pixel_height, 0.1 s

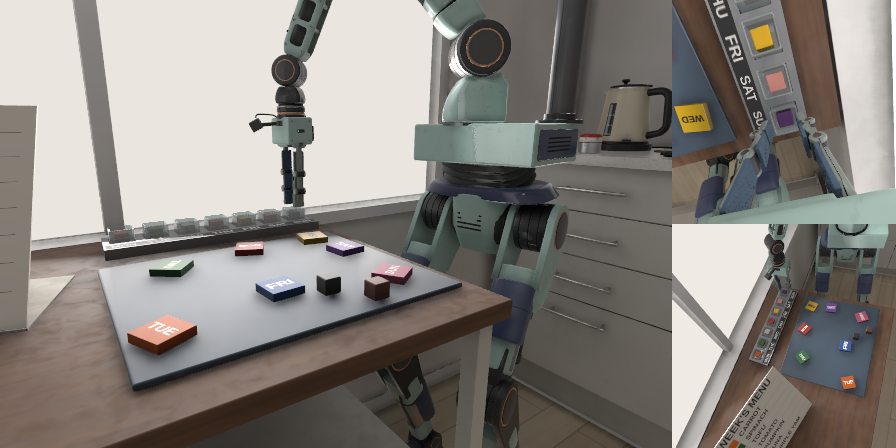R -102 160 969, 0 100 0, -53 0 85, 38. Base. Camera 235, 0 23 97, 100 0 0

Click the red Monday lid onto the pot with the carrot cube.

R292195075 B500500500
